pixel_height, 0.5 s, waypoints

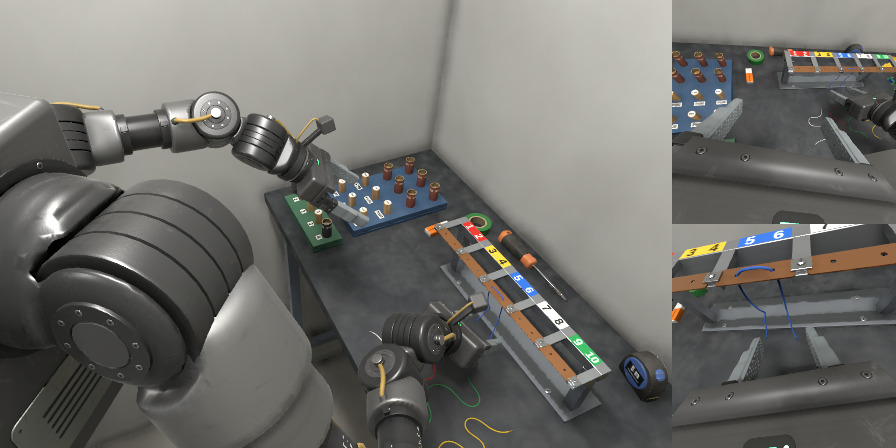R 256 754 546, 67 58 47, 58 0 -82, 60. L 37 595 723, 77 63 9, 11 0 -99, 110. Camera 813, 0 67 74, 100 0 0

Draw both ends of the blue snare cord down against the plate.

R488317072500500499500 L355197218
